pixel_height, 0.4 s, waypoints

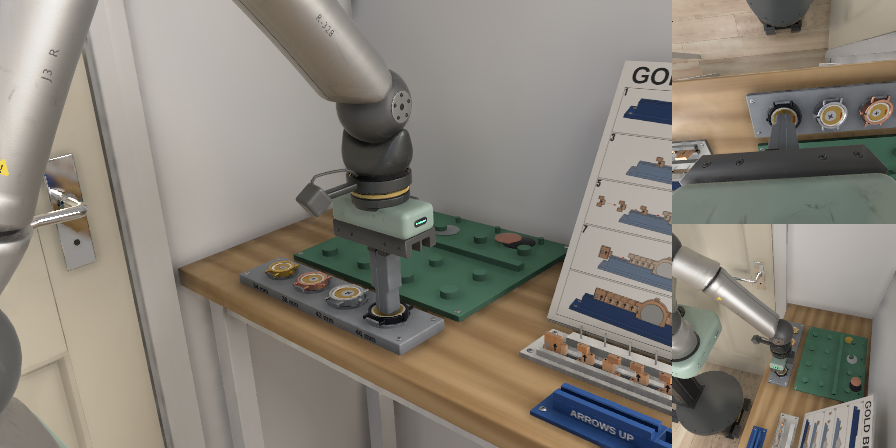R 25 376 739, 0 100 0, -67 0 74, 0. Camera 404, -3 35 94, 100 9 0

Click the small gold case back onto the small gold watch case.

R386270049500501500540
